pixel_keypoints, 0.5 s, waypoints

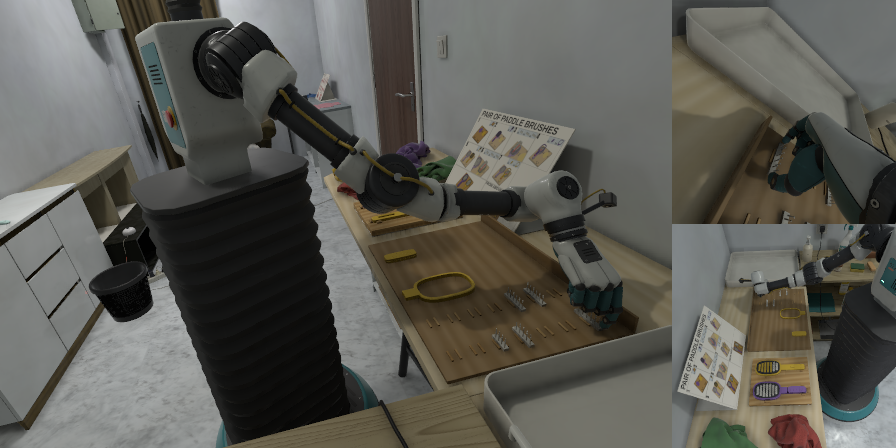R 462 157 679, 14 90 42, 18 39 -90, 33, tips 15 13 124, 14 80 126, 6 44 74, -10 40 66, -21 39 60. Base. Camera 525, -14 -89 -42

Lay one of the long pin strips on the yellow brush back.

R762543500743619489759637511t501517498i502484498m500500495r500500495l500500497 B500500500
